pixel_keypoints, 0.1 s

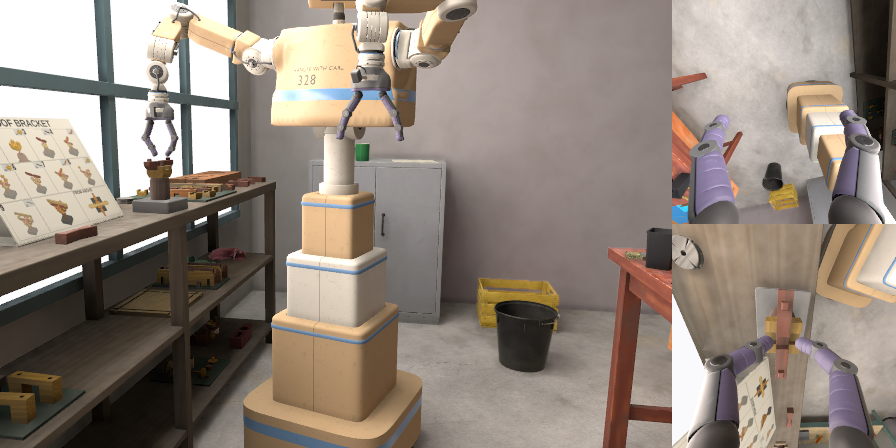R -538 -223 1728, 1 99 14, 98 2 -20, 25, tips 0 -21 145, 0 21 146. L 77 -206 1289, -1 99 17, -90 -9 43, 126, tips 0 75 146, 0 -74 147. Base. Camera 1078, 1 -99 -17

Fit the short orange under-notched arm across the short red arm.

R323330499317389500333389499t500499500i500499500 L534285500504364500562366500 B500500500
